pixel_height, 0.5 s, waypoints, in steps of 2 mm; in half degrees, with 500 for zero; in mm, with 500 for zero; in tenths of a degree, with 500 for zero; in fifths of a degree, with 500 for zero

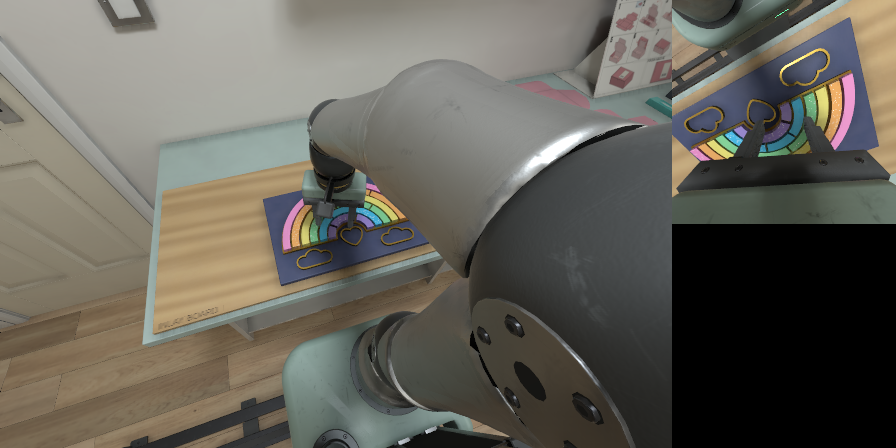R -3 460 331, 0 100 0, -100 0 7, 56. Base. Head -17 55. Camera 1332, 0 82 57, 100 0 0

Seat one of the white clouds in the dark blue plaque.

R374165437499569500499 B500500500 E499500
